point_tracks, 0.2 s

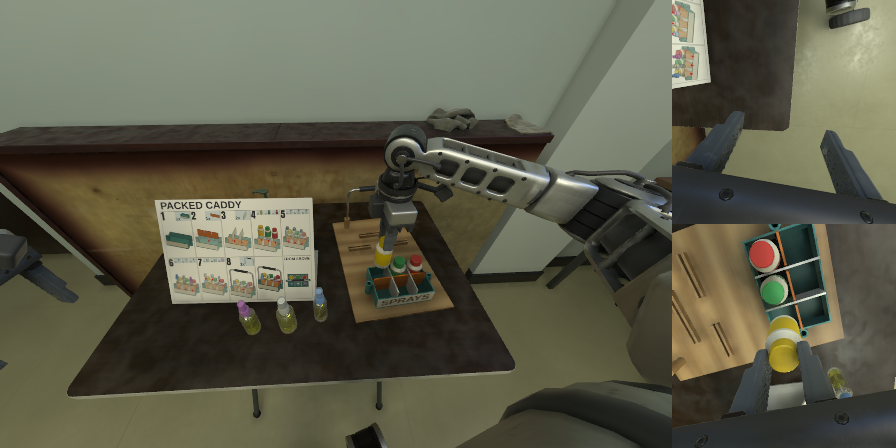R 111 35 498, 0 75 66, 10 66 -75, 27. L -392 130 287, 0 75 66, -12 65 -75, 75. Base. Head -19 41. Camera 528, 0 -75 -66
0: (394.4, 193.6, 0.419)
1: (382.2, 231.6, 0.516)
2: (387.9, 246.4, 0.481)
10: (-87.4, 265.5, 0.208)
11: (-20.0, 366.7, 0.251)
12: (66.8, 291.6, 0.322)
base: (0.000, 0.000, 0.000)
head: (-0.332, 0.720)

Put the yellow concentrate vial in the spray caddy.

0: (392.6, 205.2, 0.437)
1: (382.1, 243.8, 0.524)
2: (384.5, 250.2, 0.509)
